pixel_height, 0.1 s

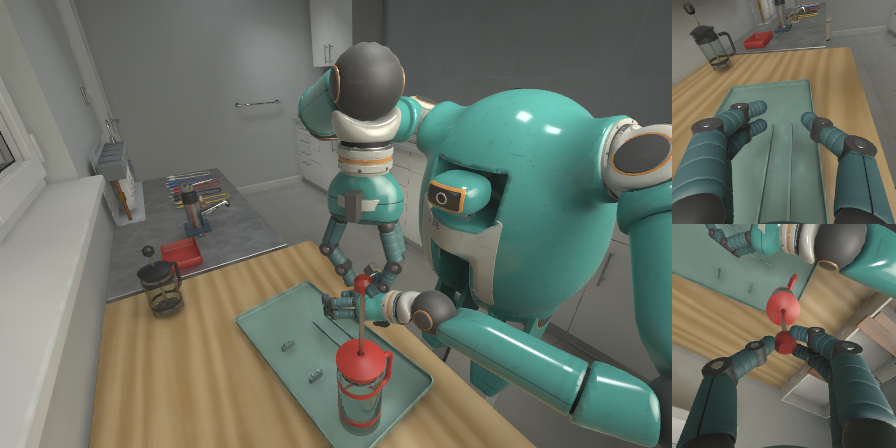R 26 249 330, -2 100 -3, 92 0 -38, 14, tips 0 -17 145, 12 14 146, -12 15 146. L -13 459 539, -69 38 62, 71 20 67, 38, tips 0 28 145, 12 -27 147, -12 -27 146. Base. Camera 546, -2 45 89, 100 4 0

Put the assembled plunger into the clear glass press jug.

R362281293500500500486t500520491i500486495m500479490 L337298087500500500501t500500500i500500500m500500501
